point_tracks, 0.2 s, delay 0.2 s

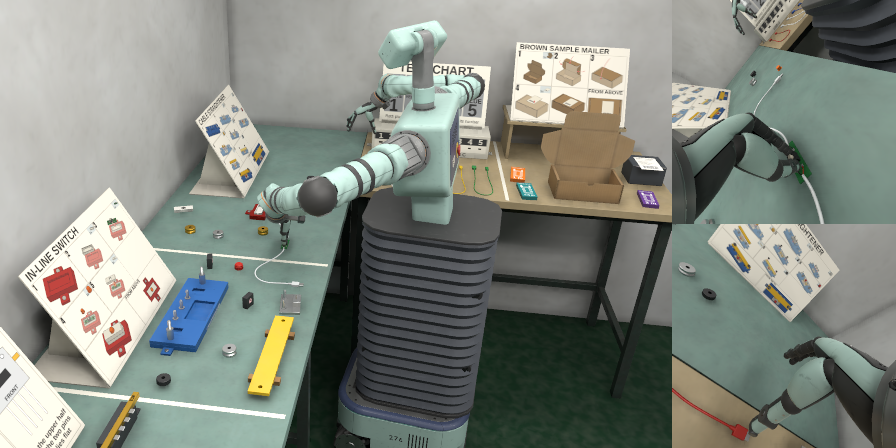R 97 -351 2460, -3 88 47, -97 -14 22, 81, tips 13 -10 103, 18 89 104, 3 90 105. L -151 48 1949, -3 88 47, -10 46 -88, 2, tips 13 -28 105, 13 -49 106, 5 -37 59. Base. Camera 970, 3 -88 -47
0: (362.4, 97.8, 2.405)
1: (374.1, 130.6, 2.450)
2: (347.8, 127.5, 2.471)
3: (0.013, -0.010, 0.103)
4: (0.018, 0.089, 0.104)
5: (0.003, 0.090, 0.105)
10: (283.7, 202.6, 1.893)
11: (283.3, 240.9, 1.939)
12: (284.5, 237.3, 1.958)
13: (0.013, -0.028, 0.105)
14: (0.013, -0.049, 0.106)
15: (0.005, -0.037, 0.059)
base: (0.000, 0.000, 0.000)

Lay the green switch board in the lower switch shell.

0: (362.3, 97.8, 2.404)
1: (374.1, 130.6, 2.449)
2: (347.8, 127.5, 2.471)
10: (281.8, 197.1, 1.886)
11: (281.7, 235.5, 1.933)
12: (283.0, 232.3, 1.951)
13: (0.014, -0.040, 0.101)
14: (0.015, -0.038, 0.102)
15: (0.005, -0.037, 0.054)
